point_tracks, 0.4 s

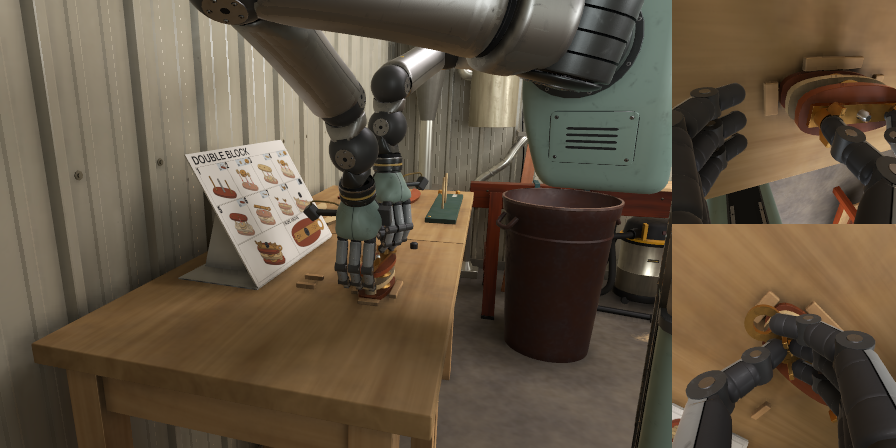R 107 37 992, 2 98 21, 51 17 -85, 1, tips 0 -7 143, 23 -1 142, 0 12 146, -23 12 147. L 51 79 866, 10 83 55, 31 -55 78, 60, tips 0 39 145, 23 -38 147, 0 -38 146, -23 -38 147. Base. Camera 361, 0 -97 -24
0: (386.6, 183.2, 0.966)
1: (383.6, 239.9, 1.001)
2: (389.7, 241.9, 0.983)
3: (0.000, -0.007, 0.143)
4: (0.023, -0.001, 0.142)
5: (0.000, 0.012, 0.146)
6: (-0.023, 0.012, 0.147)
10: (358.4, 210.6, 0.800)
11: (369.0, 253.6, 0.897)
12: (357.6, 280.9, 0.835)
13: (0.000, 0.039, 0.145)
14: (0.023, -0.038, 0.147)
15: (0.000, -0.038, 0.146)
16: (-0.023, -0.038, 0.147)
base: (0.000, 0.000, 0.000)

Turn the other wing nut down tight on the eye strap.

0: (387.3, 183.4, 0.961)
1: (385.5, 240.4, 0.995)
2: (387.0, 242.7, 0.976)
3: (0.000, 0.009, 0.134)
4: (0.023, -0.003, 0.141)
5: (0.000, -0.004, 0.140)
6: (-0.023, -0.001, 0.141)
10: (358.9, 214.3, 0.802)
11: (368.5, 260.7, 0.891)
12: (359.1, 282.5, 0.839)
13: (0.000, 0.032, 0.145)
14: (0.023, -0.039, 0.147)
